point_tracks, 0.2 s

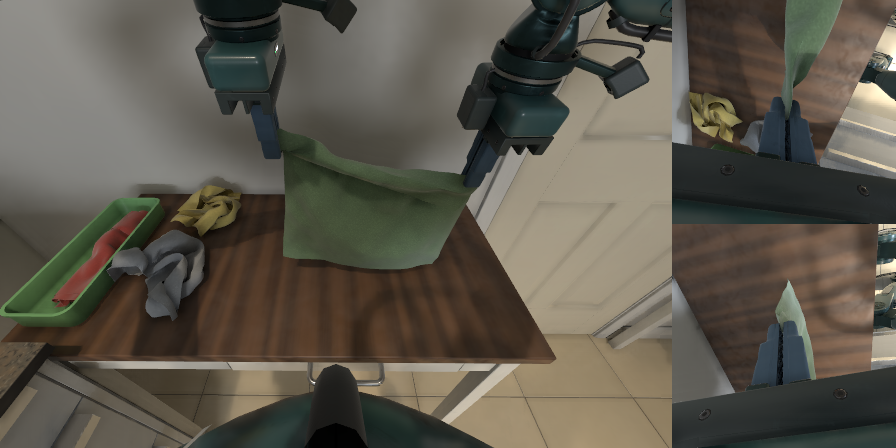R 185 -65 358, 1 63 78, 1 78 -63, 2. L -80 -97 330, 0 61 79, 0 79 -61, 2. Base. Head 0 42. Camera 1284, 0 -74 -67
0: (518.6, 82.0, 0.265)
1: (468.9, 169.4, 0.365)
2: (474.3, 180.1, 0.351)
10: (245.2, 30.9, 0.235)
11: (269.9, 150.6, 0.323)
12: (272.4, 140.0, 0.337)
base: (0.000, 0.000, 0.000)
head: (0.000, 0.732)

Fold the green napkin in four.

0: (518.6, 82.0, 0.265)
1: (468.8, 169.1, 0.365)
2: (474.4, 180.3, 0.351)
10: (245.2, 30.9, 0.235)
11: (269.8, 150.9, 0.323)
12: (272.4, 139.7, 0.337)
